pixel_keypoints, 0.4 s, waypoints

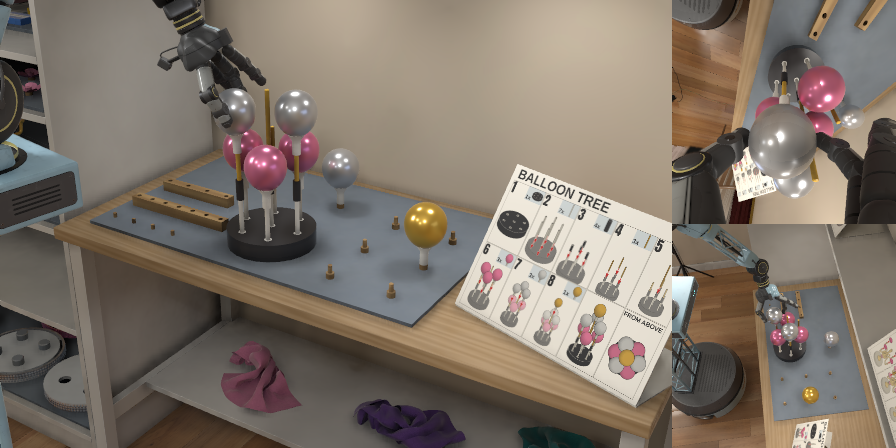R -210 -240 1845, 43 84 33, 22 -45 87, 83, tips 0 -56 176, 30 117 164, 0 50 178, -30 120 161. Camera 910, 0 -90 -43

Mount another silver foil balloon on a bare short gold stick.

R373245505392335505407314503t500502500i500504497m500497500r500500500
